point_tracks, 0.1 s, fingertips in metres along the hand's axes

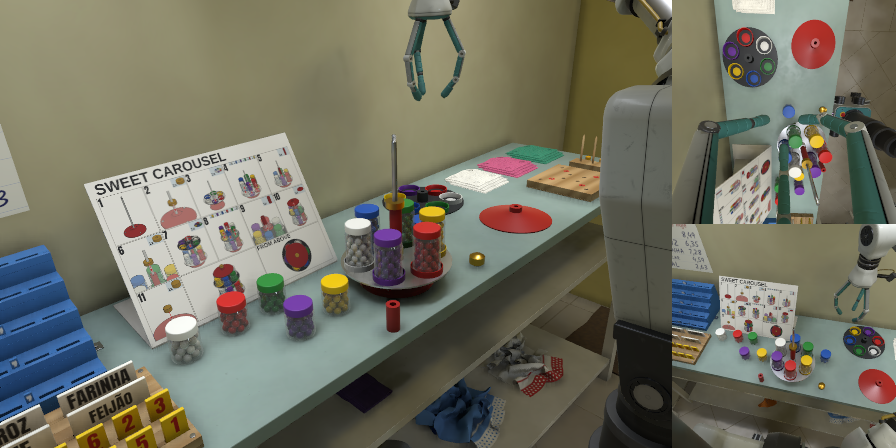R 194 -277 1060, 6 91 41, 22 39 -89, 51, tips 0 -32 200, 28 16 199, -28 16 200. Base. Camera 527, -6 -91 -41
0: (428.3, 30.3, 1.011)
1: (421.0, 88.6, 1.092)
2: (434.0, 93.9, 1.029)
3 thumb: (0.000, -0.032, 0.200)
4 index: (0.028, 0.016, 0.199)
5 middle: (-0.028, 0.016, 0.200)
base: (0.000, 0.000, 0.000)

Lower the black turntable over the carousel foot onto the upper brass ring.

0: (427.3, 50.5, 1.061)
1: (420.5, 104.9, 1.142)
2: (432.8, 110.9, 1.079)
4 index: (0.027, 0.016, 0.199)
